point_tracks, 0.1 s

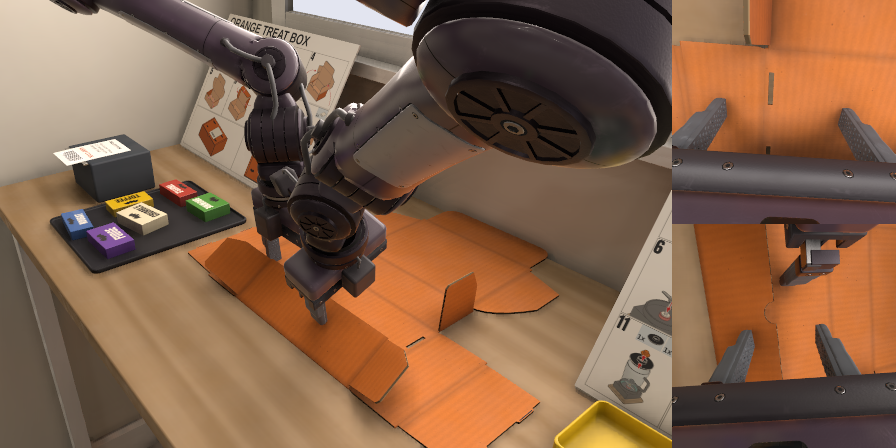R 5 87 735, 4 55 84, 72 -59 35, 60. L -54 66 850, 8 85 53, 64 36 -68, 110. Base. Camera 471, 0 -88 -47
0: (334.5, 243.5, 0.634)
1: (314.8, 315.7, 0.721)
2: (362.1, 274.0, 0.749)
10: (286.1, 195.5, 0.787)
11: (325.8, 289.9, 0.806)
12: (271.0, 251.5, 0.894)
base: (0.000, 0.000, 0.000)

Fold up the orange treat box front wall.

0: (335.8, 254.5, 0.641)
1: (318.0, 324.5, 0.728)
2: (364.8, 282.0, 0.755)
10: (285.2, 199.8, 0.790)
11: (324.2, 294.2, 0.808)
12: (270.0, 255.5, 0.897)
